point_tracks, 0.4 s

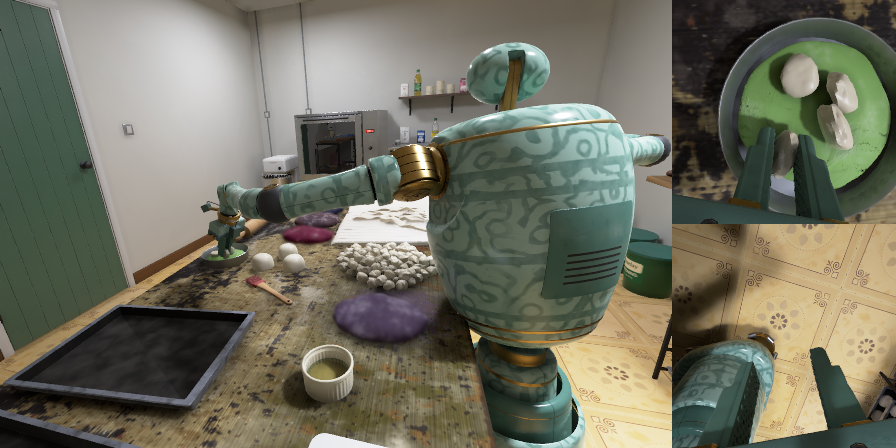R 695 -94 1159, 6 95 31, 97 -12 19, 40. L -374 91 1072, -26 86 45, 51 -27 82, 16. Base. Camera 445, -6 -95 -31
0: (531.2, 163.7, 1.121)
1: (519.6, 197.9, 1.153)
2: (533.8, 196.1, 1.165)
10: (227.2, 219.3, 1.019)
11: (227.5, 248.3, 1.087)
12: (219.0, 252.0, 1.058)
base: (0.000, 0.000, 0.000)

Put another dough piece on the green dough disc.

0: (531.3, 163.7, 1.121)
1: (519.7, 197.9, 1.153)
2: (533.9, 196.1, 1.165)
10: (228.0, 224.2, 1.026)
11: (230.7, 251.4, 1.104)
12: (217.1, 257.5, 1.057)
